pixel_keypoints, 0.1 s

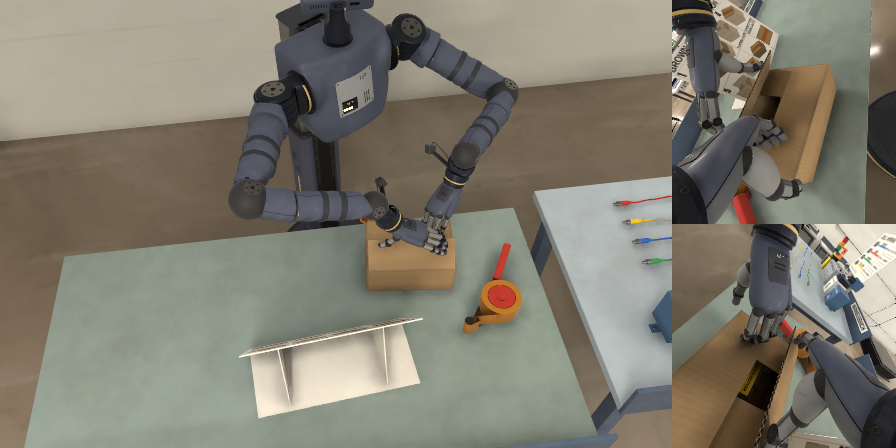R 206 64 1650, 4 62 78, 100 -1 -5, 96, tips 13 -36 107, 19 130 107, 4 129 109, -13 130 105, -30 124 85. L 288 -15 1737, 14 52 84, 65 -69 32, 64, tips 15 -7 124, 21 -86 126, 4 -87 125, -12 -88 122, -27 -89 109. Base. Camera 2273, -4 -62 -79

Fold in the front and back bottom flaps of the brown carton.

R576497520553538519595537519t503500500i503499502m500499501r500500500l500501499 L599460505609477505590510505t500500500i500497500m500498501r499500500l499499500 B500500500
